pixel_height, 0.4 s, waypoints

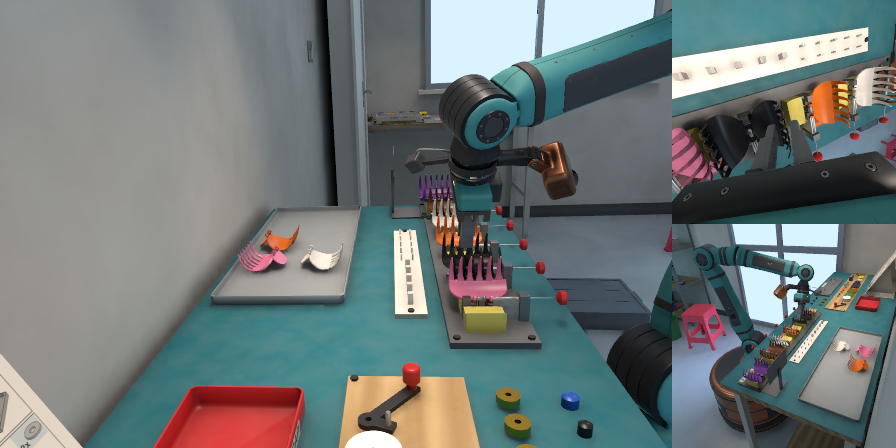R 198 279 813, 4 92 39, 9 -39 92, 19. Camera 365, -2 29 96, 100 5 0

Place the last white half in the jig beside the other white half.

R465228097500500500505
